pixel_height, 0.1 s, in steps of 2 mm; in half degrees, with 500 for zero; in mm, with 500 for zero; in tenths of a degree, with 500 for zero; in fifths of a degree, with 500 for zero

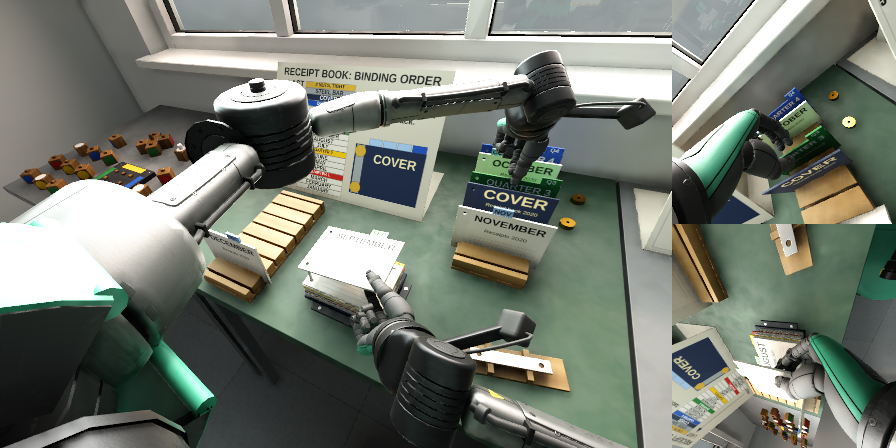R 10 387 269, -30 6 95, 8 100 -4, 0, tips 15 39 124, 23 53 126, 6 53 125, -10 42 56, -22 42 51. L 290 364 466, -1 100 2, -48 1 -88, 14, tips 15 -33 125, 24 -61 125, 6 -61 125, -10 -40 66, -21 -39 60. Base. Head 38 36. Camera 1241, -8 69 71, 99 12 0

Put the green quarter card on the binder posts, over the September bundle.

R372284423502500502500t503522491i497489496m500490495r500500500l501500500 L513180430500500500499t500499500i501500500r500500500l500500500 B500500500
